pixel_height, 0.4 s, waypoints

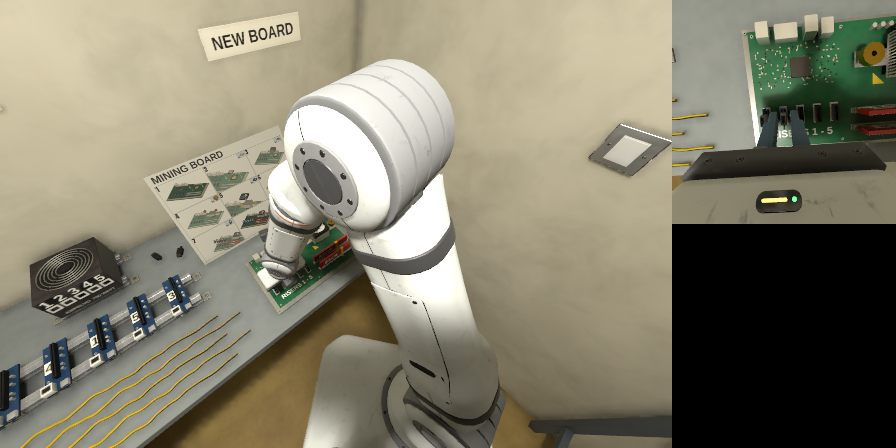R -154 647 326, -19 95 23, 77 0 64, 17. Base. Head 11 51. Camera 694, 0 78 63, 100 0 0

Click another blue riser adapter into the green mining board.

R289264092 B500500500
